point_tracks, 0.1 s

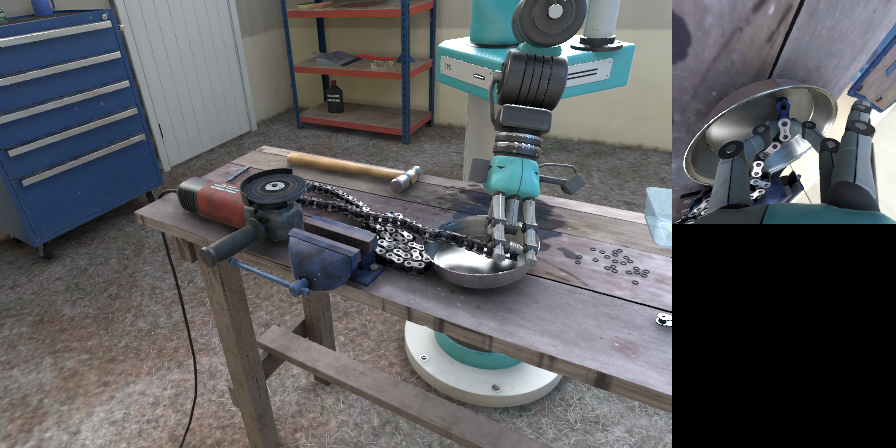R 217 34 635, -17 98 9, -3 8 -100, 6, tips 0 -11 120, 19 73 119, 0 9 123, -19 73 119. Camera 404, -8 -86 -50
0: (513.4, 160.4, 0.624)
1: (492.6, 247.2, 0.647)
2: (498.5, 249.8, 0.622)
3: (0.000, -0.011, 0.120)
4: (0.019, 0.073, 0.119)
5: (0.000, 0.009, 0.123)
6: (-0.019, 0.073, 0.119)

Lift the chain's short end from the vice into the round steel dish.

0: (512.6, 162.1, 0.627)
1: (492.7, 248.9, 0.647)
2: (497.5, 251.0, 0.627)
3: (0.000, 0.010, 0.108)
4: (0.019, 0.076, 0.117)
5: (0.000, -0.023, 0.101)
6: (-0.019, 0.076, 0.117)
